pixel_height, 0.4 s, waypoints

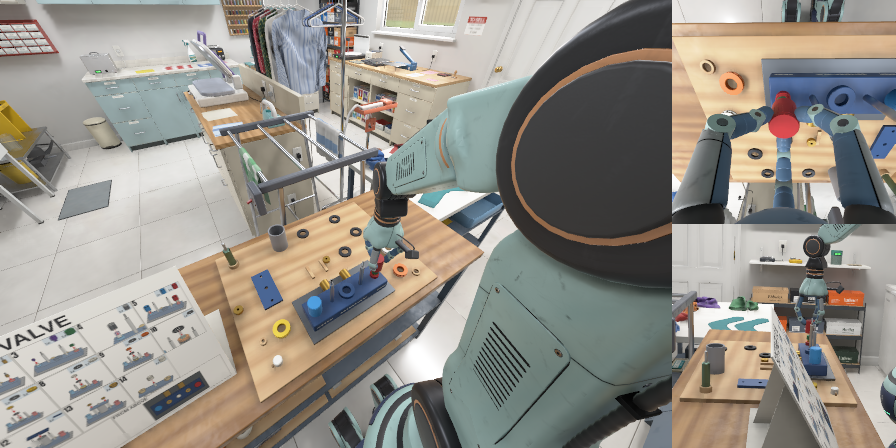R 114 491 372, 0 100 1, -100 0 -4, 29, tips 0 -22 147, 19 11 146, -20 11 146. Base. Camera 634, 0 69 72, 100 0 0

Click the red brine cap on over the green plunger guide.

R377259136500500500485t500517493i480489489m520489489 B500500500
